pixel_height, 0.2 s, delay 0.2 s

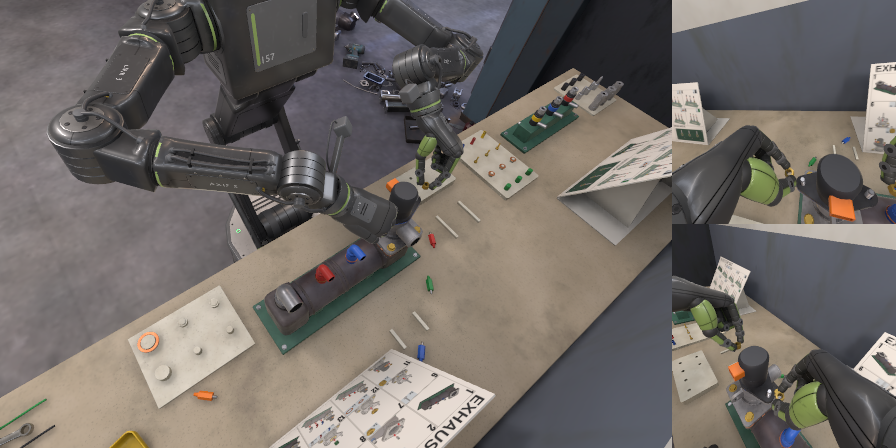R 112 582 381, 18 90 40, 91 0 -41, 2, tips 16 34 124, 16 59 125, 7 43 67, -10 42 60, -21 40 54. L 227 581 470, -17 90 -40, -91 0 41, 3, tips 16 -33 124, 16 -58 126, 7 -44 67, -10 -42 60, -22 -40 54. Base. Camera 821, 5 85 53, 100 -6 0

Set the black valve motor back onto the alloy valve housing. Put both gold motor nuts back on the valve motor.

R380212235500500501498t500502500i500497499m500501500r500500500l500500500 L422184237500500500497t500496499i500504499m500500499r500500500l500500500 B500500500
